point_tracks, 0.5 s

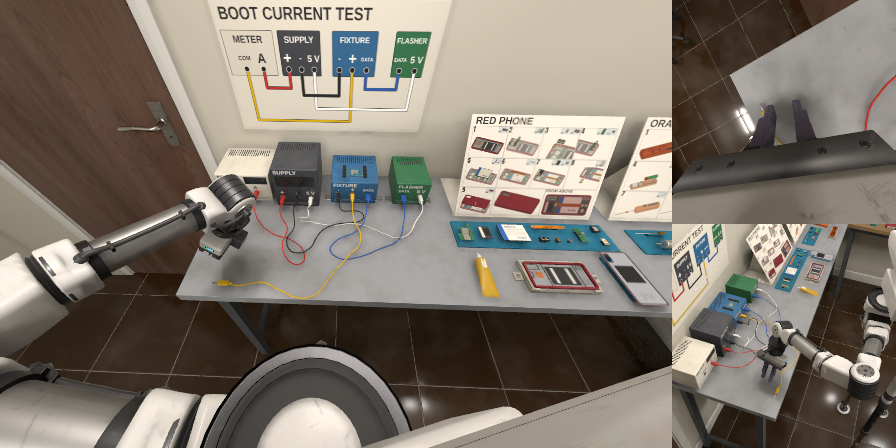R -283 63 622, -43 49 76, 29 -72 63, 24. Camera 600, 0 -66 -76
0: (225.1, 224.7, 0.531)
1: (214.9, 255.6, 0.608)
2: (225.1, 241.7, 0.635)

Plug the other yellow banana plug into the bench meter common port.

0: (223.0, 242.8, 0.523)
1: (212.4, 277.7, 0.589)
2: (218.4, 261.7, 0.618)
